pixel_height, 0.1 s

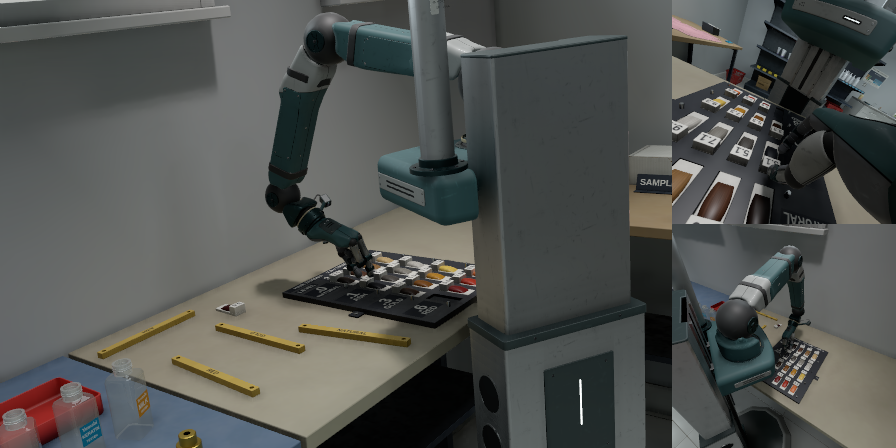R -2 538 1573, 36 93 2, 60 -21 -77, 12, tips 15 28 124, 16 66 125, 7 45 65. Base. Camera 582, -3 26 96, 99 11 0

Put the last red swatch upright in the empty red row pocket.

R362268049500500500501t500500500i500500500m500501504 B500500500
